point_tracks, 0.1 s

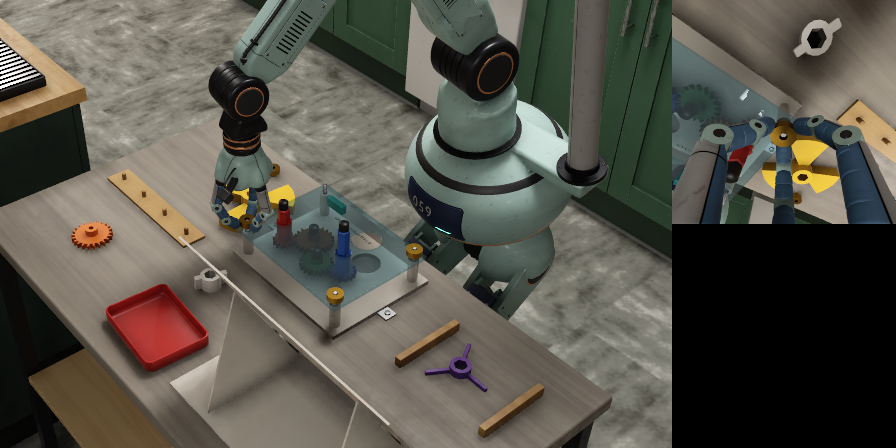R -150 -7 1677, -1 78 63, -72 -44 54, 22, tips 0 -19 146, 16 11 145, -16 9 146. Base. Camera 1115, 2 -78 -63
0: (242.2, 160.3, 1.602)
1: (254.3, 224.1, 1.666)
2: (237.7, 213.3, 1.688)
3: (0.000, -0.019, 0.146)
4: (0.016, 0.011, 0.145)
5: (-0.016, 0.009, 0.146)
base: (0.000, 0.000, 0.000)

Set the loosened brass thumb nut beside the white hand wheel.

0: (243.1, 160.0, 1.601)
1: (254.1, 219.4, 1.674)
2: (239.0, 216.8, 1.679)
3: (0.000, -0.009, 0.141)
4: (0.005, 0.003, 0.139)
5: (-0.006, 0.003, 0.141)
